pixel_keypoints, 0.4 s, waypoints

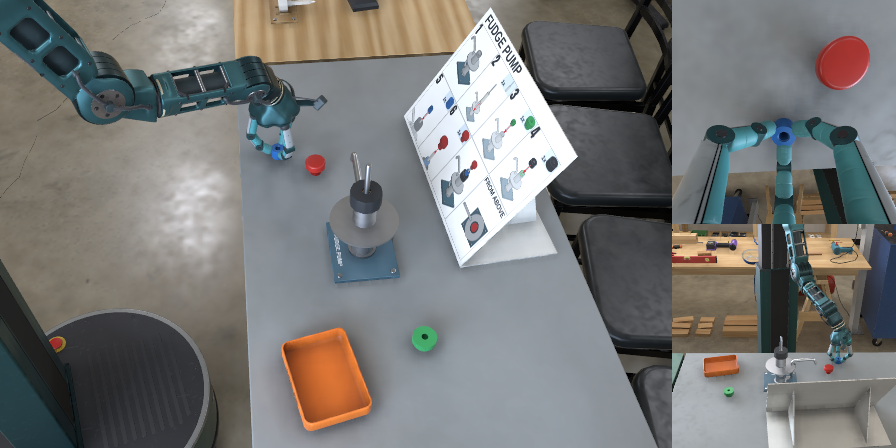R -122 -159 1425, -1 63 77, -46 69 -56, 21, tips 0 -20 150, 16 9 150, -15 9 150. Base. Camera 1817, 2 -64 -77

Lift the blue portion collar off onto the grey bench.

R436326503445380504434402501t500497500i502502500m497502500 B500500500
